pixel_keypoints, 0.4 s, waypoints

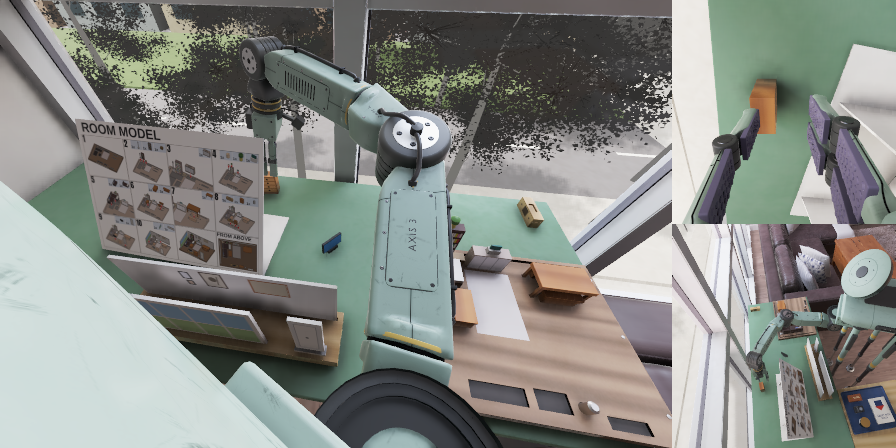R -175 -162 681, -13 67 73, -2 74 -67, 44. Base. Head 34 48. Camera 515, 0 -67 -74

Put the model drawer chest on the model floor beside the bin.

R425346544430399537426418540 B500500500 E499500
